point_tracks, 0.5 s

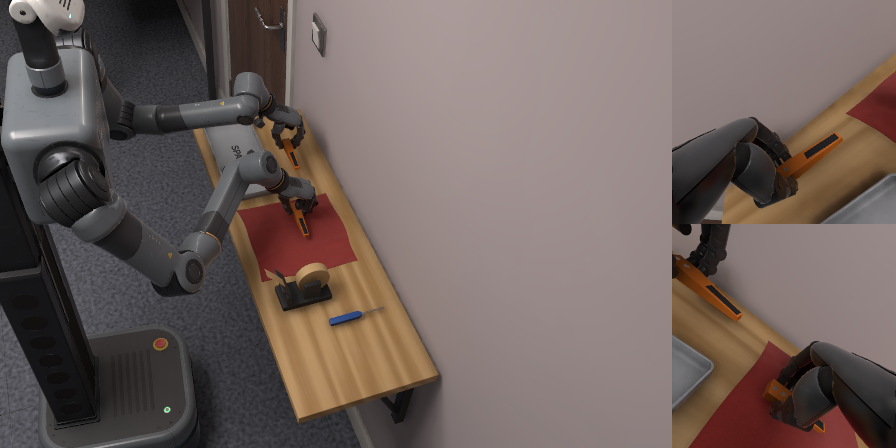R -103 -40 1863, -7 66 74, 94 -20 27, 18, tips 17 28 123, 25 63 125, 6 63 125, -14 42 56. L -134 -225 1967, -7 66 74, -94 20 -27, 18, tips 17 -28 123, 25 -63 125, 6 -63 125, -13 -42 57. Base. Camera 2254, 7 -67 -74
0: (297.6, 175.5, 1.774)
1: (289.1, 209.3, 1.858)
2: (302.9, 206.6, 1.868)
3: (0.017, 0.028, 0.123)
4: (0.025, 0.063, 0.125)
5: (0.006, 0.063, 0.125)
6: (-0.014, 0.042, 0.056)
10: (287.9, 108.6, 1.878)
11: (280.4, 143.5, 1.962)
12: (293.5, 141.2, 1.972)
13: (0.017, -0.028, 0.123)
14: (0.025, -0.063, 0.125)
15: (0.006, -0.063, 0.125)
16: (-0.013, -0.042, 0.057)
base: (0.000, 0.000, 0.000)

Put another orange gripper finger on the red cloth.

0: (297.7, 177.1, 1.777)
1: (291.8, 210.2, 1.863)
2: (300.3, 208.5, 1.870)
3: (0.018, 0.040, 0.121)
4: (0.024, 0.056, 0.123)
5: (0.006, 0.056, 0.123)
6: (-0.013, 0.042, 0.056)
10: (288.0, 108.6, 1.878)
11: (282.9, 143.0, 1.964)
12: (291.1, 141.6, 1.970)
13: (0.018, -0.039, 0.121)
14: (0.024, -0.056, 0.124)
15: (0.006, -0.057, 0.123)
16: (-0.013, -0.041, 0.057)
